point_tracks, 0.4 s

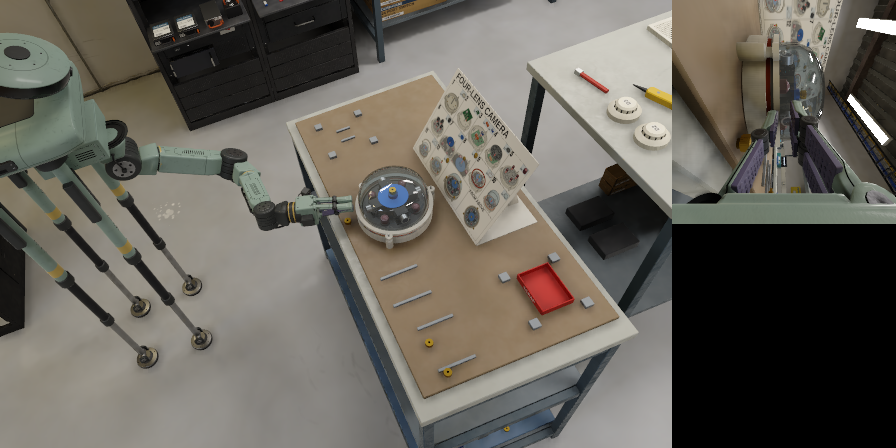R 33 -53 1595, 98 -12 -13, -18 -58 -79, 15. Base. Camera 1312, -14 -59 -80
0: (306.3, 209.8, 1.611)
1: (347.1, 208.4, 1.609)
2: (345.2, 201.2, 1.581)
base: (0.000, 0.000, 0.000)

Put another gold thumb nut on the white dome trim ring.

0: (287.8, 206.9, 1.598)
1: (329.0, 206.1, 1.597)
2: (326.4, 197.6, 1.565)
